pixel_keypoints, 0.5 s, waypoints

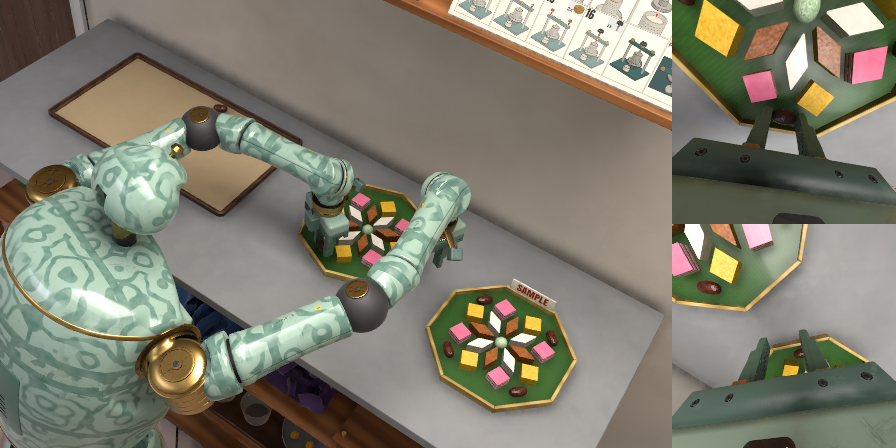R 187 85 1672, -8 67 74, -86 32 -39, 42. L -27 44 1766, -8 66 75, 47 69 -55, 33. Base. Camera 1377, 8 -66 -74

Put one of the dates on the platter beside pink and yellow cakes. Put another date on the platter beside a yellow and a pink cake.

R600502500602552500577568500 L491478505493549502479517507 B500500500
